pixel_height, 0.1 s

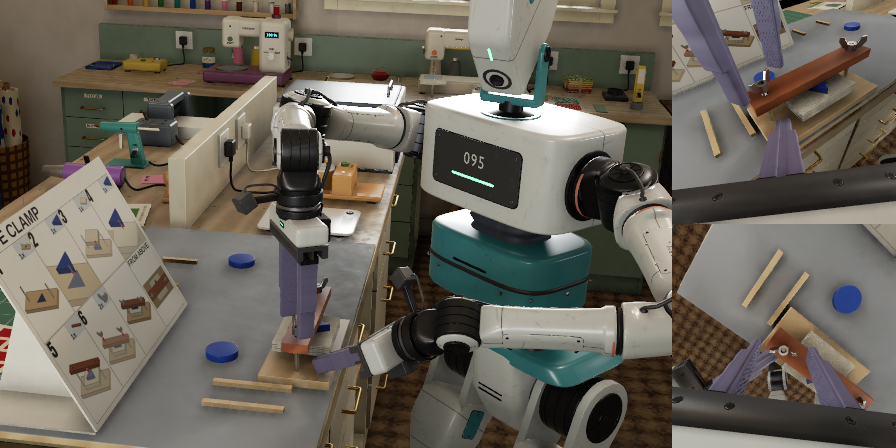R -39 600 1248, 1 100 0, -36 0 93, 69. L 3 670 1242, -68 52 51, 60 1 80, 0. Base. Camera 732, 1 34 94, 100 -3 0

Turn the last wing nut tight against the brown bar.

R295323124500500500500 L324367056499500498500 B500500500
